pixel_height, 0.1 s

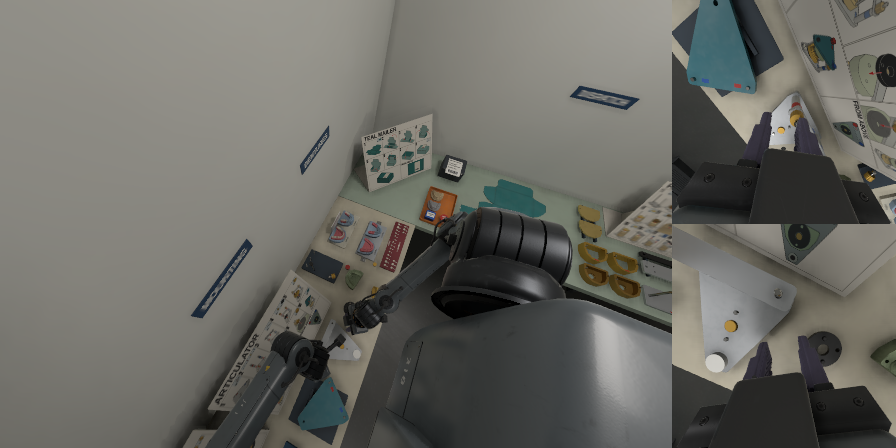R 50 958 78, -27 96 -5, -18 0 98, 36. L -57 869 -45, 1 100 -6, -44 5 90, 32. Base. Camera 1018, 0 88 48, 100 0 0

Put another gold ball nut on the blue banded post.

R344309061502499492500 L318364149496465501500 B500500500
